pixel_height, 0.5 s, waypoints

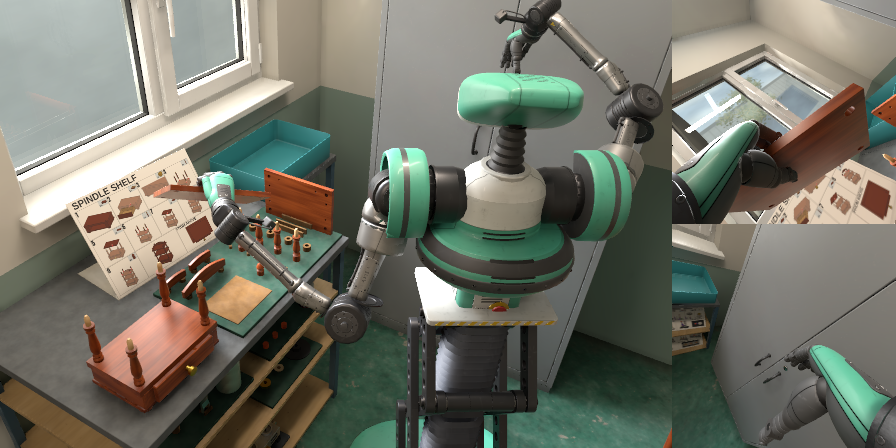R 510 541 1569, 0 100 0, -4 0 100, 96, tips 15 -12 123, 21 106 124, 4 106 125, -13 107 122, -28 104 102. L -287 773 1250, -47 56 68, -2 76 -64, 9, tips 16 -30 127, 26 -55 124, 4 -54 124, -13 -54 121, -27 -53 108. Base. Camera 1112, 2 57 82, 100 -3 0

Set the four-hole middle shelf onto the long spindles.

R509070570 L174233334547464515491t500480495i497508496m501506496r501502499l499500501 B500500500
